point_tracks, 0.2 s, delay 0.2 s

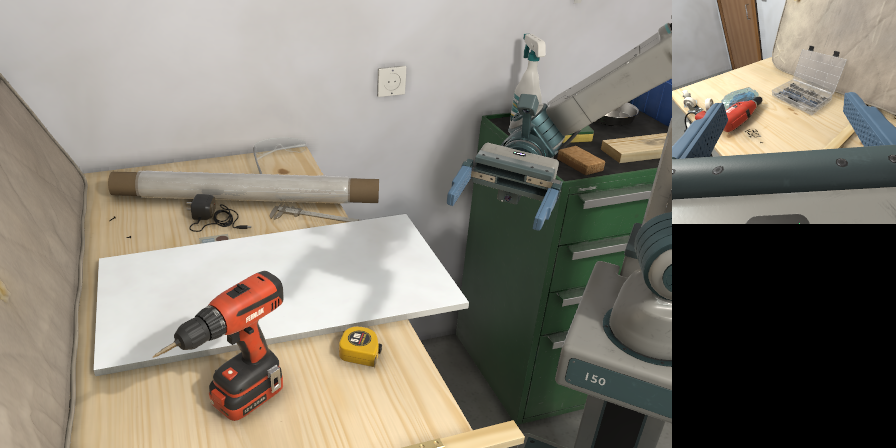R 218 -23 920, -46 56 -69, -89 -28 37, 110. Camera 830, 0 -85 -52
0: (518.4, 162.3, 1.002)
1: (541.8, 219.4, 0.896)
2: (449.2, 193.5, 0.943)

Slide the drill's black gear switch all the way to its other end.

0: (514.7, 182.6, 1.020)
1: (537.3, 241.0, 0.914)
2: (446.7, 214.5, 0.961)
